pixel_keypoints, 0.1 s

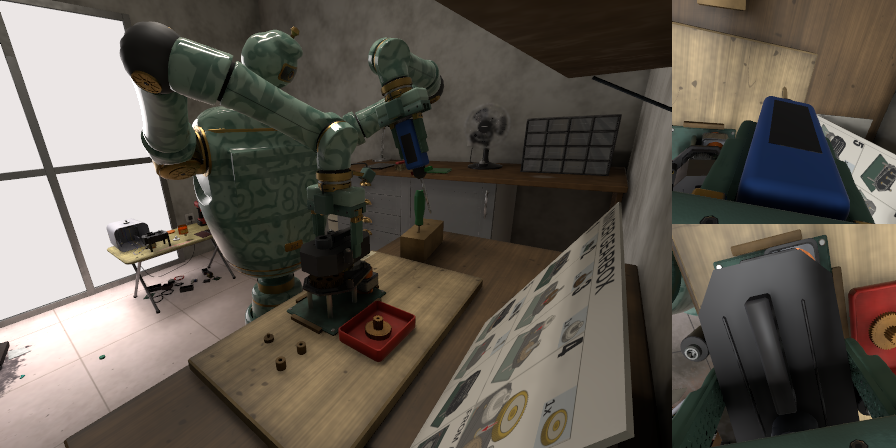R 3 44 625, 4 95 31, 77 17 -62, 83. L 177 -168 704, 29 95 11, 71 -13 -69, 42. Base. Camera 390, -6 -95 -31

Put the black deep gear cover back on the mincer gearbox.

R499444499484524494520539504 L562310499586383504566393495
